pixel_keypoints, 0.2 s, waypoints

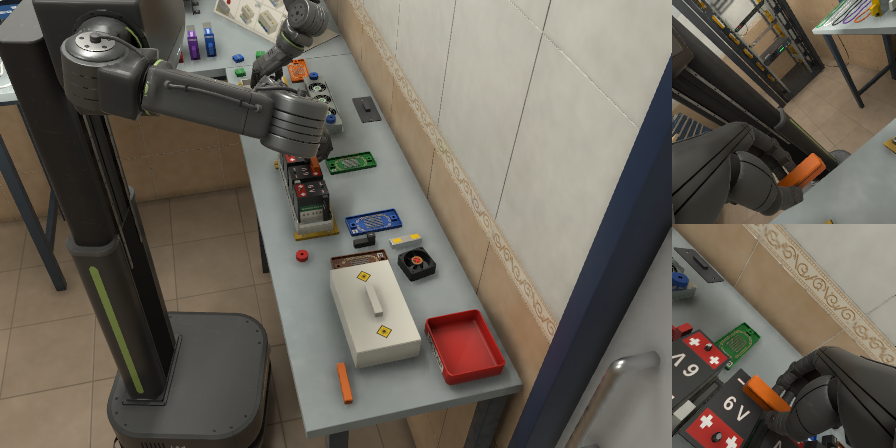R -51 -151 1406, -1 72 69, 96 -19 21, 13, tips 13 26 105, 20 52 105, 5 51 105, -8 34 51, -18 34 46. L -158 -313 1473, -1 72 69, 97 -16 17, 13, tips 13 -26 105, 20 -52 106, 5 -52 105, -8 -34 55, -18 -33 49. Base. Camera 1886, 1 -72 -69

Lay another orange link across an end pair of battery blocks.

R476331500468400499485397500t500498500i500503500m500501500r500501500l501500500 L429230500437299499426301500t500498500i500501500m500502499r500500500l500500500 B500500500
